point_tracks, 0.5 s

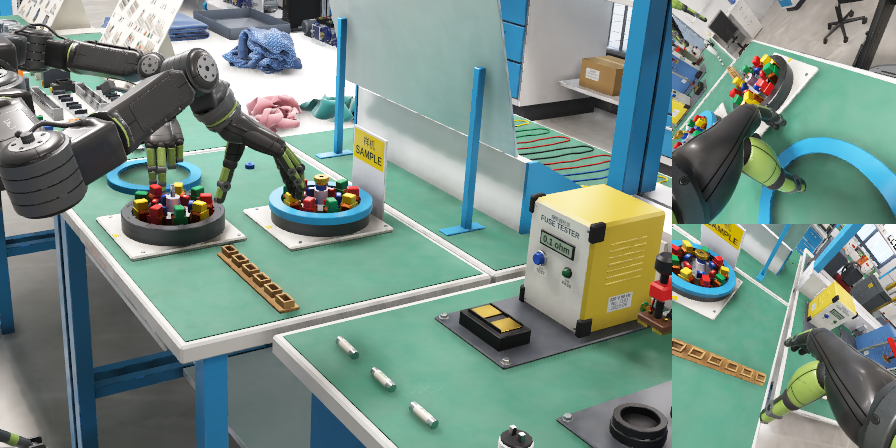R -121 -49 1539, -3 92 39, 93 -11 35, 96, tips 15 -12 123, 21 106 124, 4 106 125, -13 107 122, -28 104 102. L -366 -95 2037, -3 92 38, -22 -38 90, 87, tips 15 4 124, 23 -97 126, 7 -98 125, -10 -40 66, -22 -39 59. Base. Camera 733, 3 -92 -38
0: (256.3, 116.0, 1.492)
1: (219.7, 195.0, 1.519)
2: (291.8, 187.2, 1.559)
3: (0.015, -0.012, 0.123)
4: (0.021, 0.106, 0.124)
5: (0.004, 0.106, 0.125)
6: (-0.013, 0.107, 0.122)
7: (-0.028, 0.104, 0.102)
10: (153.0, 119.8, 1.991)
11: (153.9, 168.0, 2.085)
12: (157.1, 185.5, 1.989)
13: (0.015, 0.004, 0.124)
14: (0.023, -0.097, 0.126)
15: (0.007, -0.098, 0.125)
16: (-0.010, -0.040, 0.066)
17: (-0.022, -0.039, 0.059)
base: (0.000, 0.000, 0.000)

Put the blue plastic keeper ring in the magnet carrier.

0: (256.3, 116.0, 1.492)
1: (219.8, 195.0, 1.519)
2: (291.9, 187.2, 1.559)
10: (153.5, 126.8, 1.997)
11: (155.0, 178.0, 2.071)
12: (156.8, 188.5, 2.014)
13: (0.015, -0.019, 0.124)
14: (0.023, -0.074, 0.125)
15: (0.007, -0.075, 0.125)
17: (-0.021, -0.039, 0.059)
